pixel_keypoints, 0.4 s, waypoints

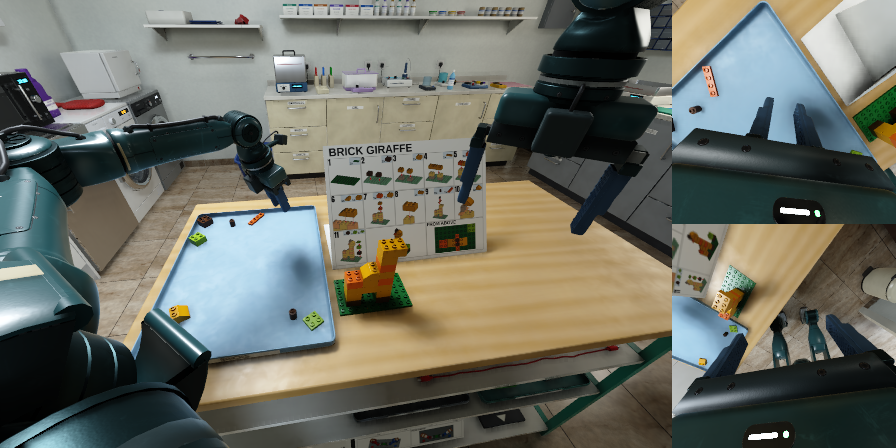R 218 -22 313, 0 81 59, 84 32 -43, 110. L -140 -51 663, 21 64 74, 73 41 -55, 29. Base. Camera 483, 0 -81 -59

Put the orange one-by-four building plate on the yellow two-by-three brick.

R733308500 L402425694424474684410468663 B500500500
